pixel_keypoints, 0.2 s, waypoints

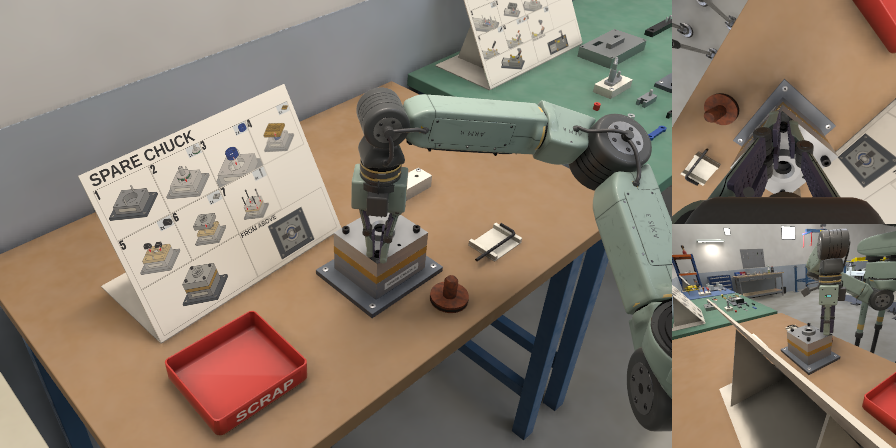R 69 38 1170, 1 78 63, -99 -8 11, 9. Base. Camera 880, -1 -78 -63

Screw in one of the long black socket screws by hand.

R542445500553534499528530501 B500500500
